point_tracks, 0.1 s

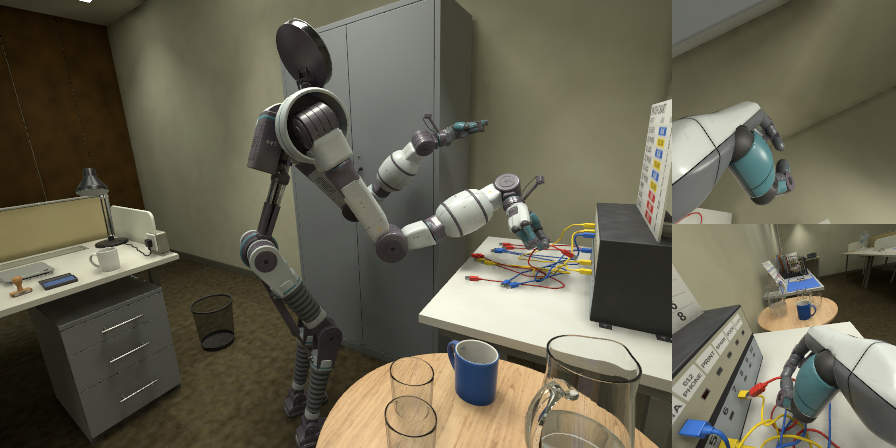R 628 76 989, 51 81 -29, -74 24 -63, 0, tips 25 50 132, 28 63 135, 9 56 78. L 590 -395 1293, 77 -8 -63, -60 24 -77, 7, tips 24 -39 133, 26 -78 135, 9 -54 93. Base. Camera 1251, -7 -97 -24
0: (518.4, 216.2, 1.024)
1: (546.4, 247.6, 0.995)
2: (544.1, 249.5, 0.983)
3: (0.025, 0.050, 0.132)
4: (0.028, 0.063, 0.135)
5: (0.009, 0.056, 0.078)
10: (455.3, 129.6, 1.368)
11: (485.3, 121.8, 1.283)
12: (487.0, 121.7, 1.303)
13: (0.024, -0.039, 0.133)
14: (0.026, -0.078, 0.135)
15: (0.009, -0.054, 0.093)
base: (0.000, 0.000, 0.000)

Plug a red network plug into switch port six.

0: (515.2, 223.0, 1.001)
1: (543.5, 255.6, 0.970)
2: (540.8, 257.7, 0.959)
3: (0.027, 0.067, 0.122)
4: (0.032, 0.046, 0.122)
10: (455.4, 129.6, 1.368)
11: (485.4, 121.8, 1.282)
12: (487.1, 121.7, 1.303)
13: (0.024, -0.040, 0.133)
15: (0.009, -0.054, 0.092)
